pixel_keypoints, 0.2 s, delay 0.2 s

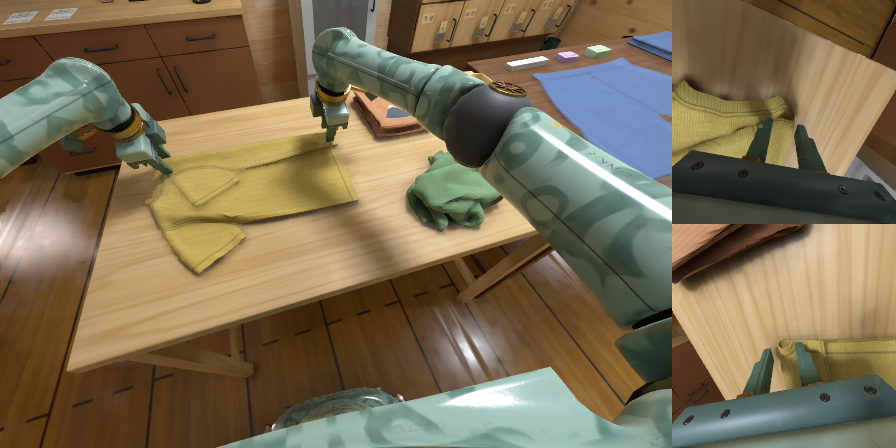R -21 -240 633, -11 27 96, 28 93 -23, 31. L -396 -143 567, -10 27 96, -30 -93 24, 32. Base. Head -11 56. Camera 412, 0 -56 -83

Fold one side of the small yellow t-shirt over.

R496298470488340477495369473 L284346460322383470325417466
